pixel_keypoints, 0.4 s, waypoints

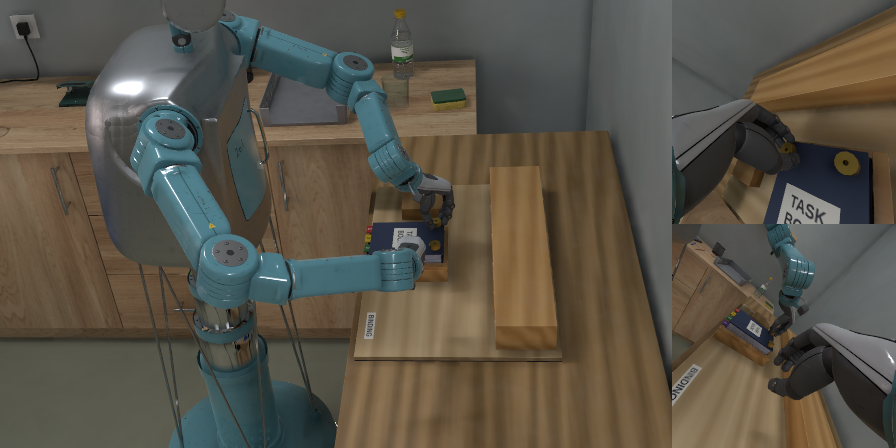R 147 99 1799, 20 56 80, 26 -82 51, 21, tips 15 29 125, 24 64 126, 6 65 125. L 219 -7 2052, 11 81 58, -77 43 -47, 16, tips 16 -31 124, 24 -61 125, 6 -63 125. Base. Camera 2138, -10 -81 -58

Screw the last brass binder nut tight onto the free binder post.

R567525500573592499579560501t499500500i500500500m500500500 L597425500594493506603493495t501484495i499506498m500508497 B500500500
